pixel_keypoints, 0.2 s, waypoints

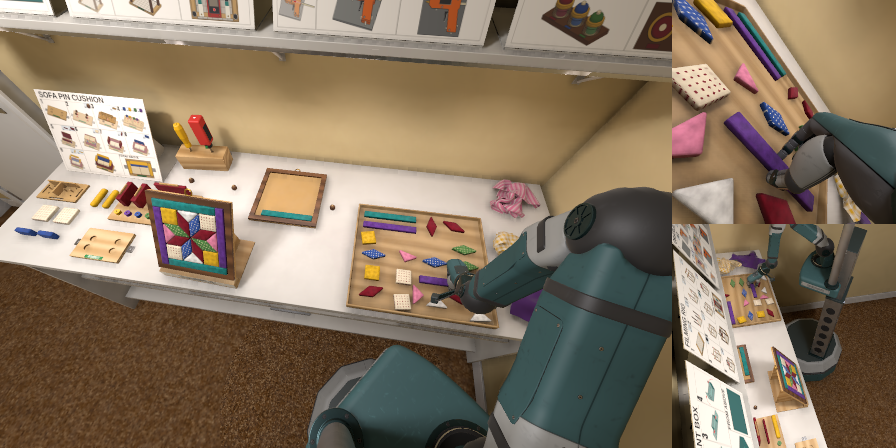R 356 180 831, 17 54 82, 14 -84 53, 10, tips 15 28 125, 15 63 126, 6 43 74. Base. Head 46 58. Camera 821, 0 -53 -85

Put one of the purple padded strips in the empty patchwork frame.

R623553469615583476615575470t501508498i502491497m500500495 B500500500
